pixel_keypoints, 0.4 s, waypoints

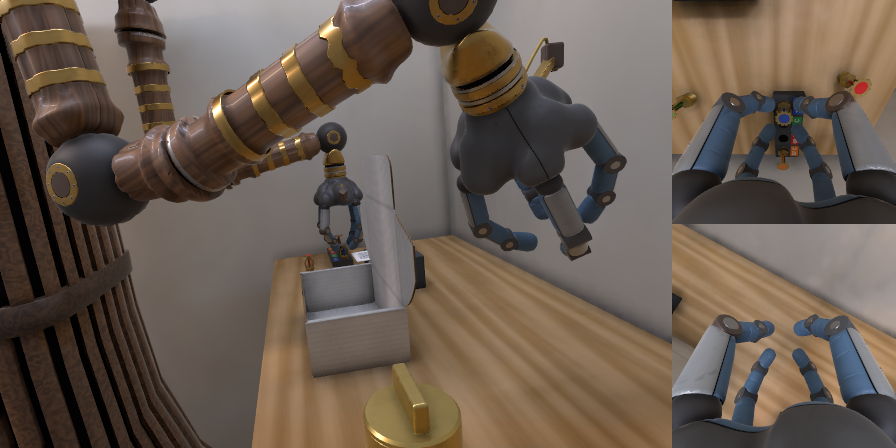R 247 0 447, 58 65 50, 2 60 -80, 46, tips 0 -33 179, 33 0 179, 0 33 179, -33 0 179. L 20 51 1086, 11 98 18, -61 21 -76, 43, tips 0 32 179, 31 0 179, 0 -31 179, -30 0 179. Base. Camera 319, -11 -98 -19

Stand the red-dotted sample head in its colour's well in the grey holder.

R679381500702473504731528496t500500500i500500501m500500501r500500501 L501461499498529496514520502t500501500i502500500m500498500r498500500 B499500501
